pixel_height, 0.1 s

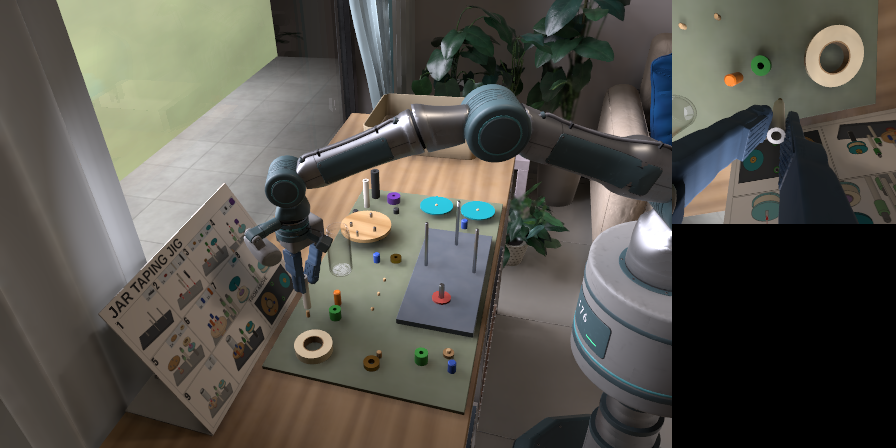R -131 750 877, 0 100 0, -75 0 -67, 14. Base. Camera 856, -4 57 82, 100 8 0

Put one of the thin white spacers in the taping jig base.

R313271126500506500494 B500500500
